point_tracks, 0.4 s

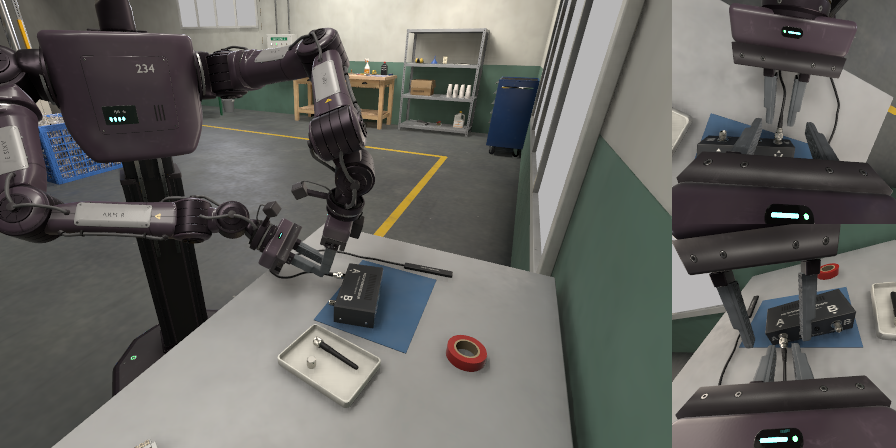R -31 89 745, 88 46 12, -22 61 -76, 22. L -15 66 731, -23 74 63, 17 -60 78, 62. Camera 457, 1 -90 -44
0: (269.9, 238.8, 0.731)
1: (323.0, 257.9, 0.761)
2: (318.0, 271.8, 0.729)
10: (341.6, 210.4, 0.655)
11: (331.5, 241.8, 0.762)
12: (324.0, 268.2, 0.699)

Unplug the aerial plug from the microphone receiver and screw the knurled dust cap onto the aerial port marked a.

0: (281.6, 245.0, 0.738)
1: (333.7, 264.0, 0.768)
2: (329.2, 277.9, 0.735)
10: (349.9, 218.2, 0.657)
11: (331.0, 244.9, 0.764)
12: (322.2, 271.4, 0.701)
